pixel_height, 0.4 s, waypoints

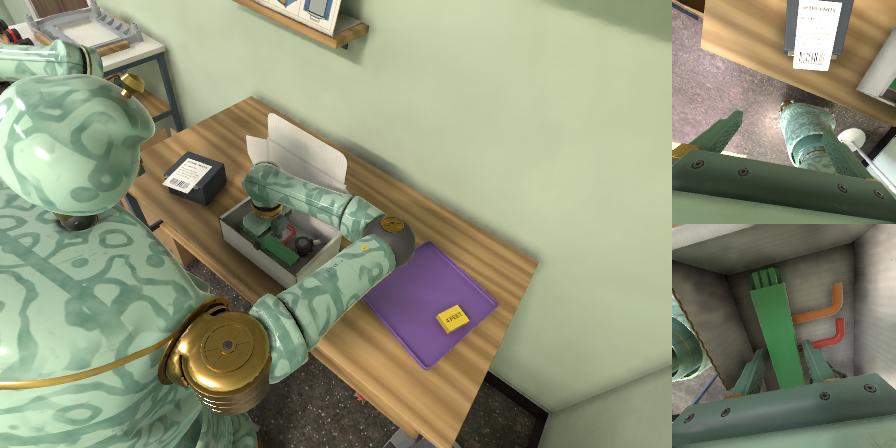R -87 738 540, 1 100 0, 61 -1 80, 50. L -419 569 613, 0 100 0, 87 0 -49, 110. Base. Camera 779, 8 77 64, 99 -11 0

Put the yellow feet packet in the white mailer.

R271231093501500500500 L117158211500500500500 B500500500
